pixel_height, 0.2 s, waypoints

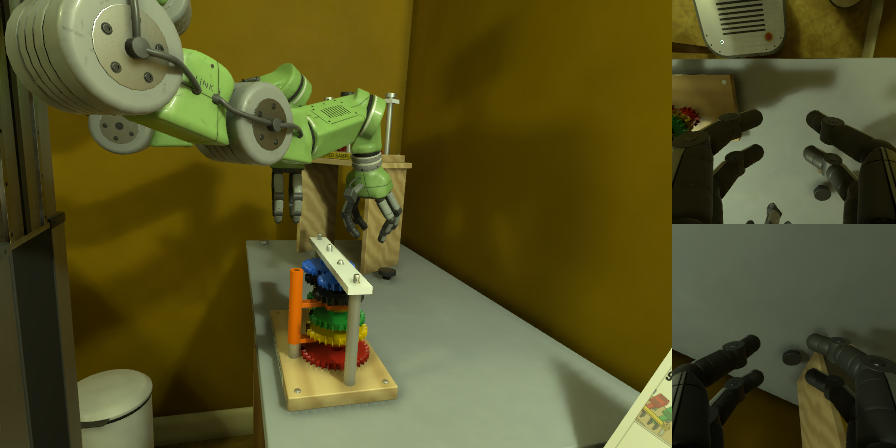R 89 174 828, 17 93 31, -88 0 48, 41, tips 18 -28 147, 18 28 147, -18 28 146, -18 -28 146. L -98 145 810, 1 100 0, -21 0 98, 38, tips 19 27 146, 18 -27 147, -18 -27 147, -18 27 146. Base. Camera 335, 1 20 98, 100 -5 0

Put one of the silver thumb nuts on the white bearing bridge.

R365237132514477494501t500500500i500500500m500500500r500500500 L276210195500488502500i500500500m500500500r500499500 B500500500
